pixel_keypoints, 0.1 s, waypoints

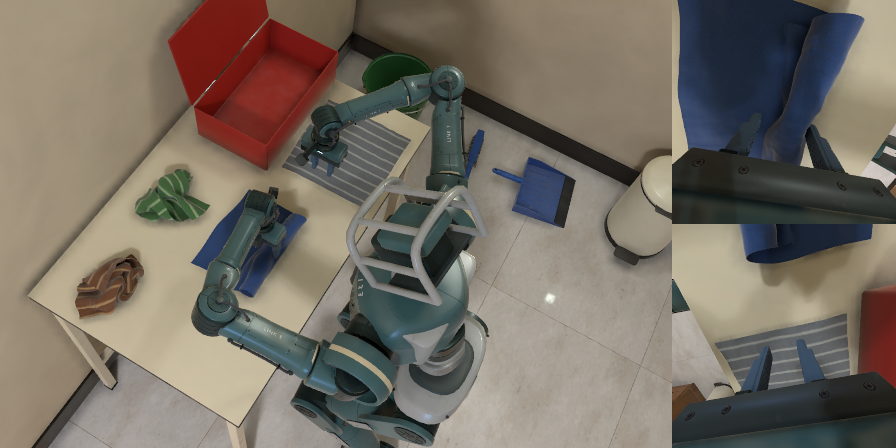R -35 -148 1963, -6 46 88, -87 -45 18, 35. L -182 56 1909, -3 48 88, 86 45 -22, 62. Base. Camera 1758, 7 -47 -88

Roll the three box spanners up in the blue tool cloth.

R487377500495421500477408500 L426497499440539501415519499 B500501500
